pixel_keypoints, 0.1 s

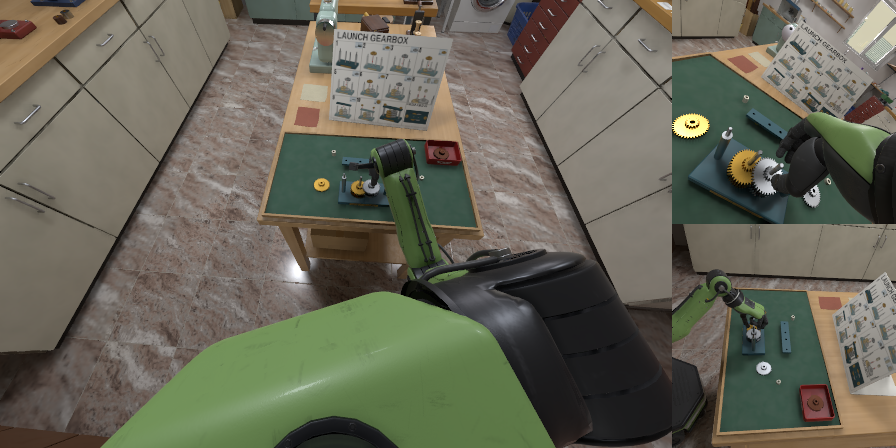R 118 -145 698, 0 45 89, 11 -89 45, 24, tips 15 27 124, 24 66 125, 6 66 125, -10 41 60. Base. Camera 670, 0 -45 -89

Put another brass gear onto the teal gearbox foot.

R538371457532429460532408468t500499500i500500500m500500500r500499505 B500500500
